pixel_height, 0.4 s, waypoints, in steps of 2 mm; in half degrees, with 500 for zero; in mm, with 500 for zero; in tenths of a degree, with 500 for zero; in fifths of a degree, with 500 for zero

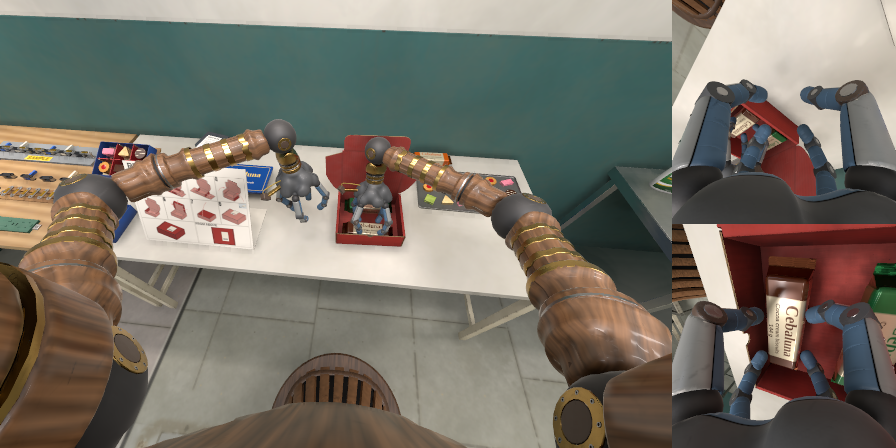R 125 778 535, -2 94 -34, 74 24 63, 83, tips 0 -51 179, 53 1 179, 1 51 179, -52 -1 179. L -101 678 542, 14 99 -1, -99 14 5, 70, tips 0 45 179, 45 0 179, 0 -44 179, -44 0 179. Base. Head 5 55. Camera 1684, 0 82 57, 100 0 0

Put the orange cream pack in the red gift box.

R371212482500499500525t500487500i511499500m499512500r488501500 L306205503500500500500t500500500i500500500m500500500r500500500 B500500500 E500500
